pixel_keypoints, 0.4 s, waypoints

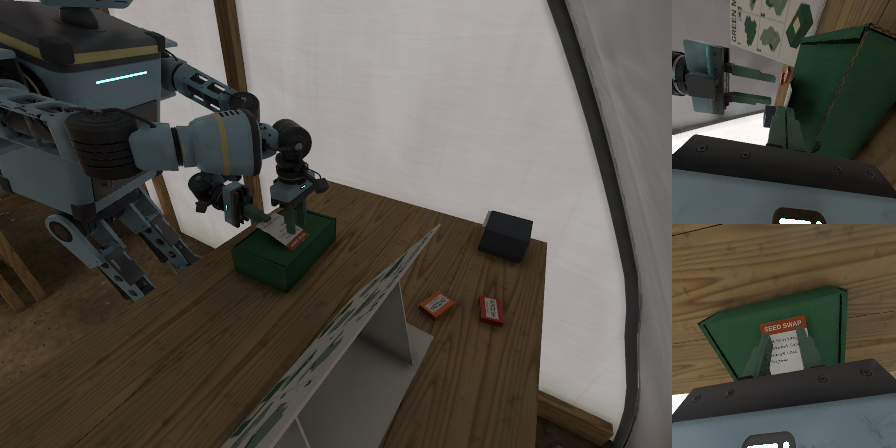R -96 0 743, -1 83 56, -46 49 -74, 35. L -182 -11 791, 86 41 -29, -16 77 62, 0. Base. Camera 544, 1 -83 -56

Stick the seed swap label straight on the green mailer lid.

R458453535467508530454524532 L394471512428500510428495516 B500500500
